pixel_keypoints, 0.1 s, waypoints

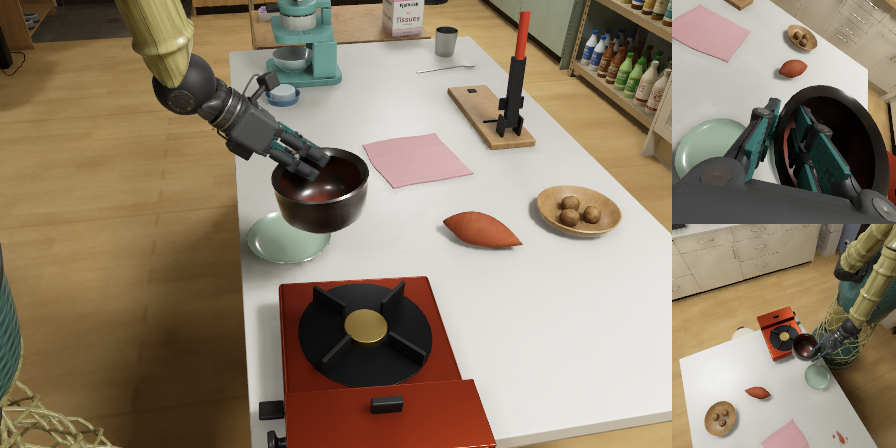R -43 -103 916, 74 41 54, 35 45 -82, 21. Camera 707, 0 -79 -62

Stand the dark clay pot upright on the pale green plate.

R396352566450397559454403580
